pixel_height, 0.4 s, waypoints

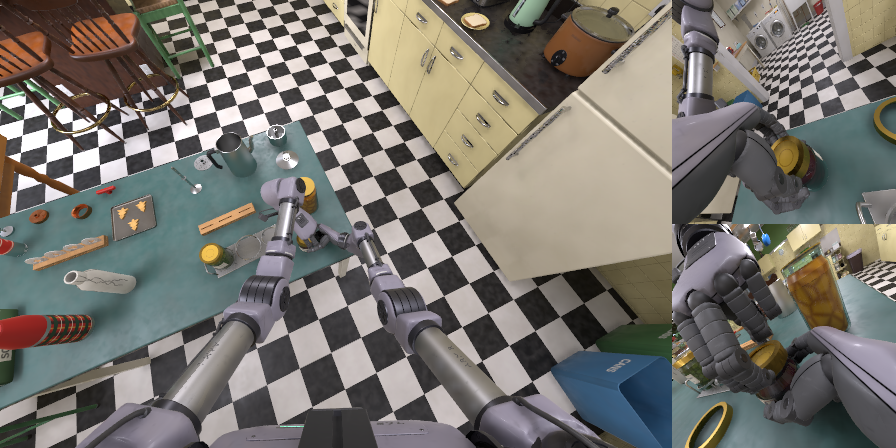R -114 845 258, -86 39 -33, -36 0 93, 59, tips 15 10 125, 24 84 125, 5 84 125, -12 43 55, -28 40 51. L -117 796 258, 0 100 1, -71 0 70, 53, tips 14 -14 124, 24 -82 125, 5 -82 125, -11 -40 61, -27 -38 56. Base. Camera 888, 0 93 37, 100 0 0

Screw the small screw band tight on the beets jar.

R306241043500500500485t504547486i498475495m500476494r500499501l500500500 L304237093499565500485t505454484i498525495m500526492r500499496l500499497 B500500500
